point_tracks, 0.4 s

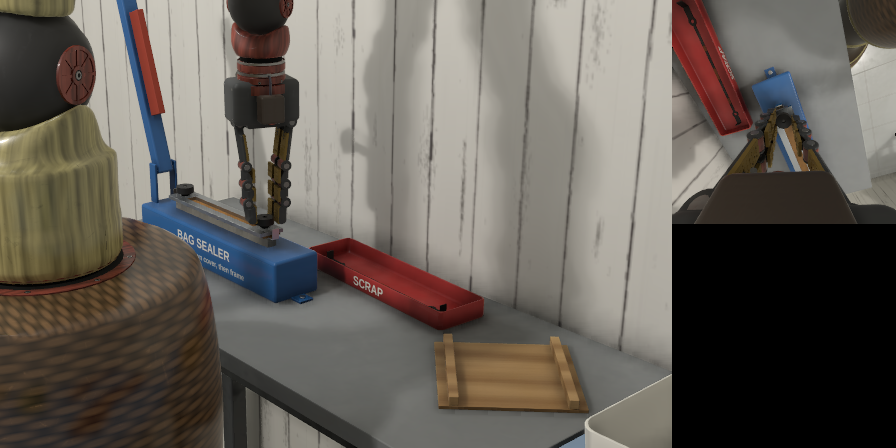R -99 -23 1478, 0 95 32, -92 12 -36, 24. Camera 576, 0 -94 -33
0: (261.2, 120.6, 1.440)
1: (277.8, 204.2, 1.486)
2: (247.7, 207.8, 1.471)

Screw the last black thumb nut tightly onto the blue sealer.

0: (261.8, 120.7, 1.439)
1: (285.1, 205.4, 1.481)
2: (242.2, 206.5, 1.476)
